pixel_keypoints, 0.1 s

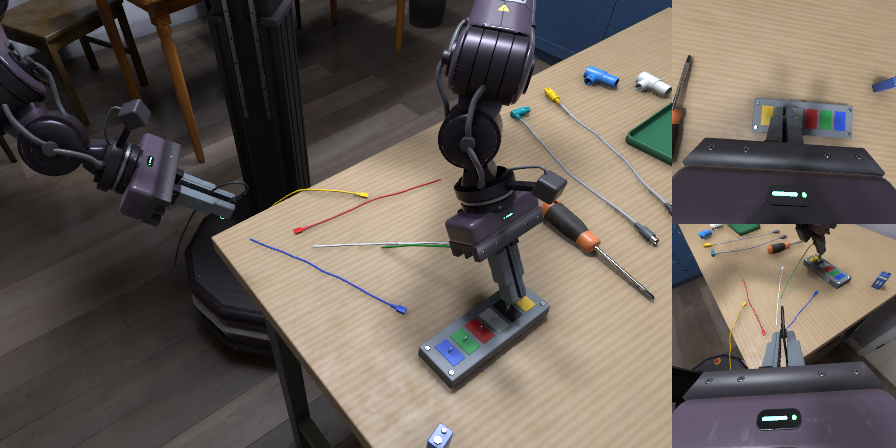R -148 -26 695, 84 32 44, 10 71 -69, 9. L 222 83 661, 33 89 31, -81 44 -39, 4. Camera 605, -4 -70 -72

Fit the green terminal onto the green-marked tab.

R297420500388461496387477504 L651464489669599493679588490
